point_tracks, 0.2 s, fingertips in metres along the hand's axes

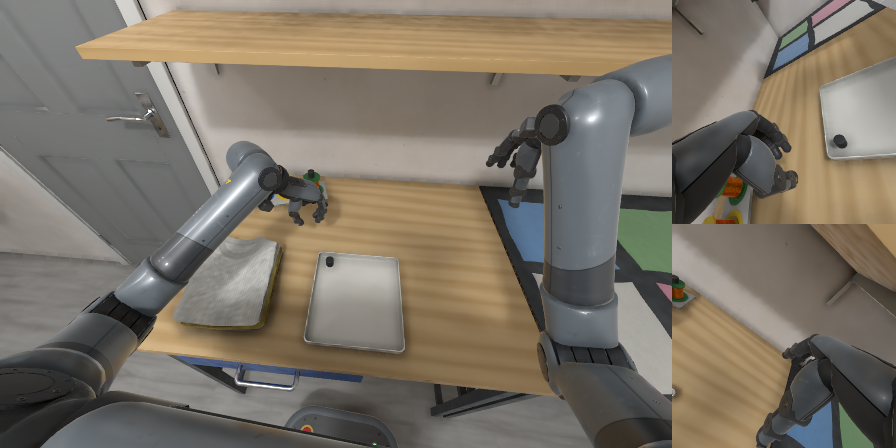R 325 -86 485, 0 66 75, 15 -74 65, 96, tips 17 -13 122, 29 106 123, 6 107 125, -18 107 121. L -71 -14 664, -1 66 75, -92 29 -27, 27, tips 17 -25 123, 26 -69 124, 6 -69 125, -13 -40 67. Base. Head 9 49. Camera 1401, 0 -66 -75
0: (543.5, 117.3, 0.395)
1: (514.2, 198.9, 0.447)
2: (496.7, 160.6, 0.523)
3 thumb: (0.017, -0.013, 0.122)
4 index: (0.029, 0.106, 0.123)
5 middle: (0.006, 0.107, 0.125)
6 ring: (-0.018, 0.107, 0.121)
10: (304.1, 182.1, 0.574)
11: (299.2, 220.3, 0.658)
12: (316.3, 215.1, 0.671)
13 thumb: (0.017, -0.025, 0.123)
14 index: (0.026, -0.069, 0.124)
15 middle: (0.006, -0.069, 0.125)
16 ring: (-0.013, -0.040, 0.067)
base: (0.000, 0.000, 0.000)
head: (0.150, 0.851)

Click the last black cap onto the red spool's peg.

0: (543.6, 117.2, 0.395)
1: (514.3, 198.9, 0.447)
2: (496.8, 160.6, 0.523)
10: (311.8, 188.5, 0.563)
11: (305.4, 226.0, 0.648)
12: (323.4, 222.3, 0.657)
14 index: (0.026, -0.069, 0.125)
15 middle: (0.006, -0.068, 0.124)
head: (0.153, 0.851)
